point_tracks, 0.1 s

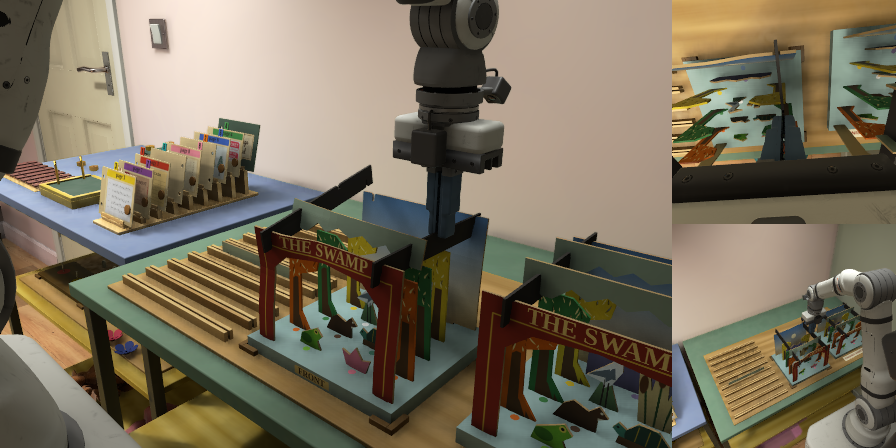R 120 1 657, 1 94 34, 73 23 -64, 2. Base. Camera 411, -1 -94 -34
0: (447.0, 118.1, 0.616)
1: (432.6, 221.6, 0.664)
2: (449.0, 226.0, 0.650)
base: (0.000, 0.000, 0.000)

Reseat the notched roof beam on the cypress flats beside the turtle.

0: (444.8, 117.6, 0.612)
1: (432.1, 221.7, 0.660)
2: (447.3, 225.7, 0.647)
